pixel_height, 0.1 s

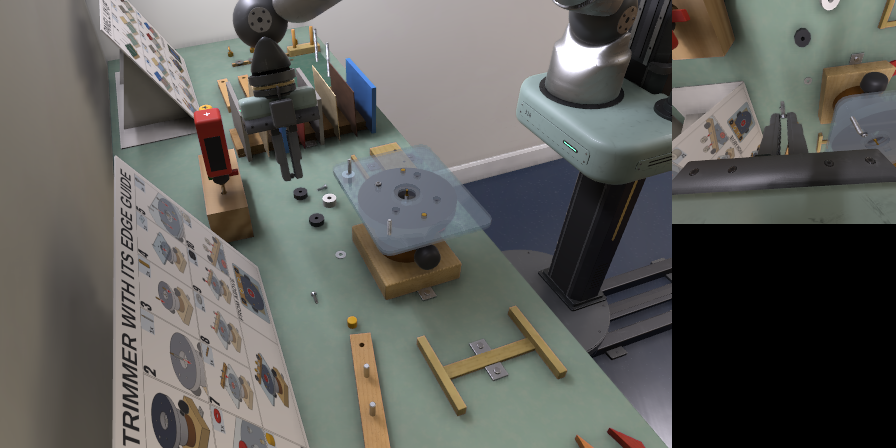R -92 483 682, 13 93 -34, 95 -2 30, 8. Base. Camera 641, -3 66 75, 100 5 0

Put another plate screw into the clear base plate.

R303155185483499495492 B500500500
